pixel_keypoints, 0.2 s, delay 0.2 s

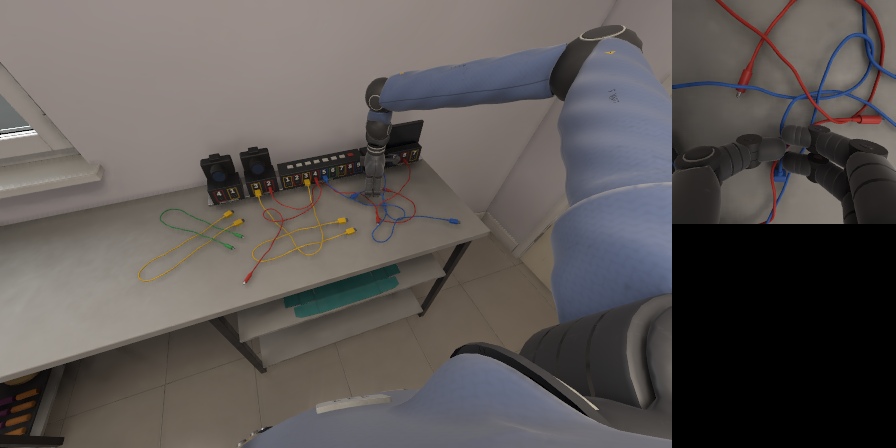R 134 -125 994, 1 66 75, -7 75 -66, 0, tips 0 -10 159, 15 6 161, -15 9 160. Base. Head -19 49. Camera 713, 0 -65 -76

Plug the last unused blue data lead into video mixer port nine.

R542408492534444494534450494t500502499i500497498m500500500 B500500500
